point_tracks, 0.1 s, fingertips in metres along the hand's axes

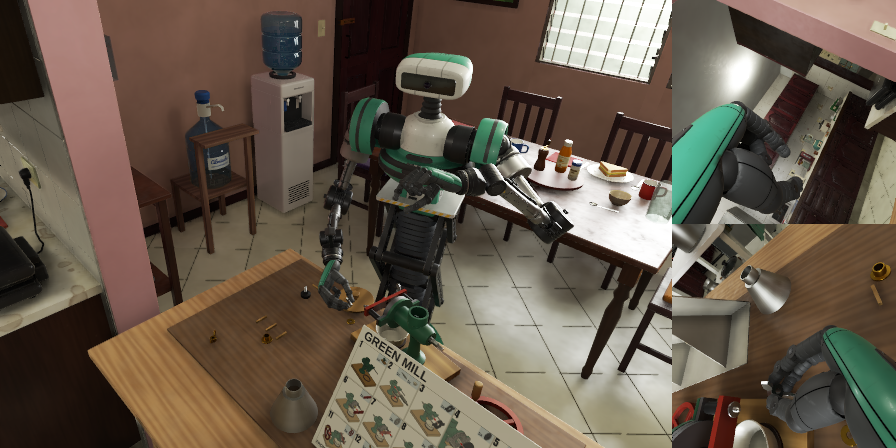R 30 222 1361, 64 65 -41, -76 58 -28, 8, tips 16 34 124, 24 56 125, 7 57 125, -10 43 56, -22 42 51. L 159 -52 1137, -73 68 -6, 66 73 17, 13, tips 15 -27 124, 15 -66 126, 7 -43 74, -10 -40 66, -22 -39 59. Base. Camera 1026, 4 -85 -52
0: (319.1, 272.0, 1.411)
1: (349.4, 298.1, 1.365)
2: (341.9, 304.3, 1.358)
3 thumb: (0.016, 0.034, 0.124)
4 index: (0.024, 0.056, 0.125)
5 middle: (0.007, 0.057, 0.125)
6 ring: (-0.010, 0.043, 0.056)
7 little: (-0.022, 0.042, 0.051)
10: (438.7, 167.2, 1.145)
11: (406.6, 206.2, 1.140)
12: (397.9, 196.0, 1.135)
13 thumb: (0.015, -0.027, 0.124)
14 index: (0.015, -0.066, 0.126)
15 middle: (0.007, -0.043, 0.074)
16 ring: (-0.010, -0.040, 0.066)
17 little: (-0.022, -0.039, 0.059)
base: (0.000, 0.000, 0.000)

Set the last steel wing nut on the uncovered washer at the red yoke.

0: (322.5, 274.2, 1.423)
1: (352.6, 296.8, 1.363)
2: (347.5, 301.5, 1.357)
3 thumb: (0.018, 0.045, 0.121)
4 index: (0.023, 0.051, 0.123)
5 middle: (0.006, 0.052, 0.123)
6 ring: (-0.010, 0.043, 0.055)
7 little: (-0.021, 0.041, 0.052)
10: (438.7, 167.2, 1.145)
11: (406.6, 206.2, 1.140)
12: (397.8, 196.0, 1.135)
14 index: (0.015, -0.067, 0.126)
15 middle: (0.006, -0.043, 0.074)
17 little: (-0.021, -0.039, 0.059)
